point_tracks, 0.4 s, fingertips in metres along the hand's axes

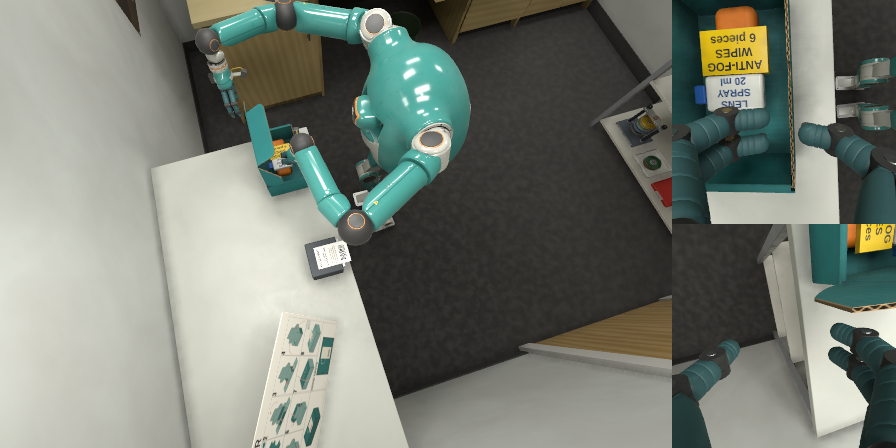R -372 -444 1180, 9 49 87, 17 85 -50, 79, tips 0 -48 145, 12 48 147, -12 48 146. L -134 -237 1161, -15 -3 99, 98 -14 14, 22, tips 0 20 130, 12 -19 130, -12 -19 130. Base. Camera 1145, -1 -29 -96
0: (221.8, 74.3, 1.076)
1: (234.5, 94.7, 1.205)
2: (234.7, 112.3, 1.155)
3 thumb: (0.000, -0.048, 0.145)
4 index: (0.012, 0.048, 0.147)
5 middle: (-0.012, 0.048, 0.146)
10: (299.6, 151.8, 1.042)
11: (304.0, 157.3, 1.164)
12: (292.5, 158.6, 1.158)
13 thumb: (0.000, 0.020, 0.130)
14 index: (0.012, -0.019, 0.130)
15 middle: (-0.012, -0.019, 0.130)
base: (0.000, 0.000, 0.000)

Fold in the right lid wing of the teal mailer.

0: (223.7, 80.2, 1.101)
1: (234.7, 99.9, 1.230)
2: (237.3, 116.8, 1.181)
3 thumb: (0.000, -0.048, 0.146)
4 index: (0.012, 0.047, 0.146)
10: (300.1, 154.3, 1.054)
11: (304.2, 158.0, 1.175)
12: (292.9, 160.4, 1.170)
13 thumb: (0.000, 0.021, 0.129)
15 middle: (-0.012, -0.020, 0.130)
